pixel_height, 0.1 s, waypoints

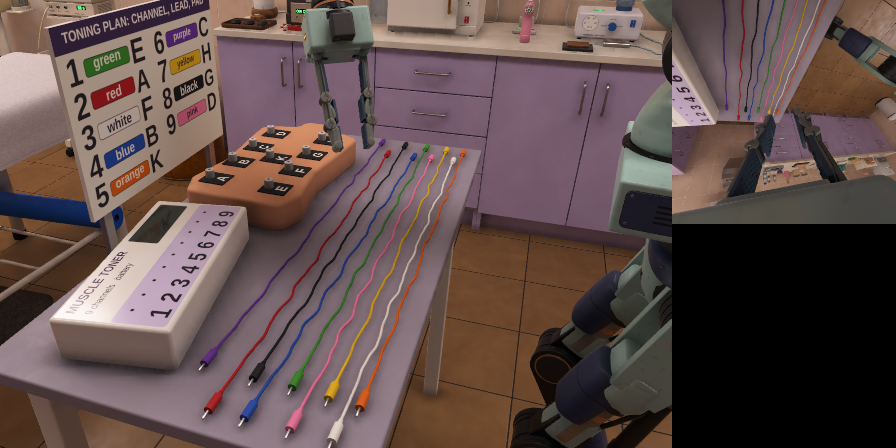R 21 301 801, 14 83 -54, 98 -2 22, 34. Base. Camera 549, 0 49 87, 100 1 0

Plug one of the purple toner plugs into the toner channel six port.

R324156226491513500500
